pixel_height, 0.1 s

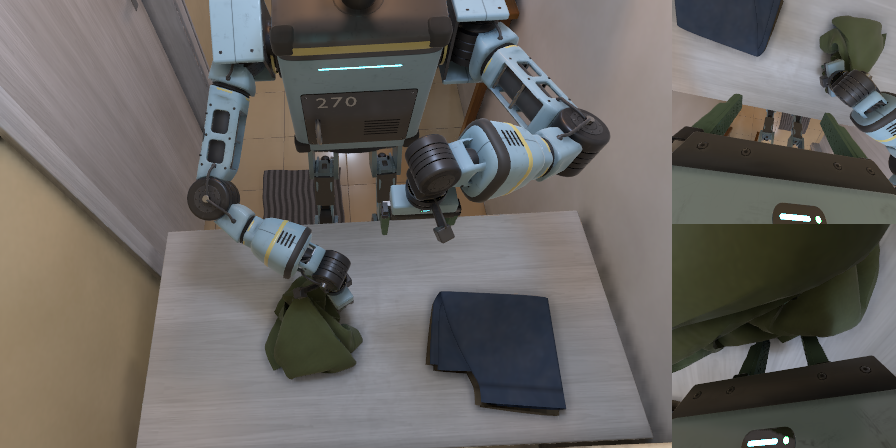R -39 1138 370, 1 100 1, -54 0 84, 42. L 130 777 397, 0 100 0, -100 0 -4, 110. Base. Camera 1153, -3 89 46, 100 3 0

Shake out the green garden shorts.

R334298013499500499488 L415226376
